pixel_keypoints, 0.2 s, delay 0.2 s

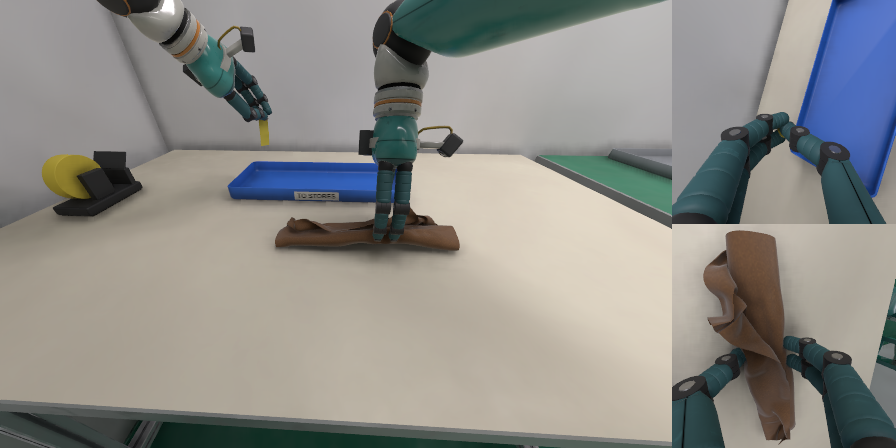R 73 6 328, -3 96 26, -9 26 -96, 40, tips 0 -50 145, 12 7 147, -12 9 148. L -153 -228 456, 35 17 92, 19 95 -25, 0, tips 0 4 146, 12 -3 147, -12 -5 148. Base. Head 26 34. Camera 225, 0 -83 -56

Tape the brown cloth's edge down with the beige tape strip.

R557374498547498479550511522t500528497i500481490m500480490 L385265452442350438443336439t500491496i500506497m500508496 B500500500
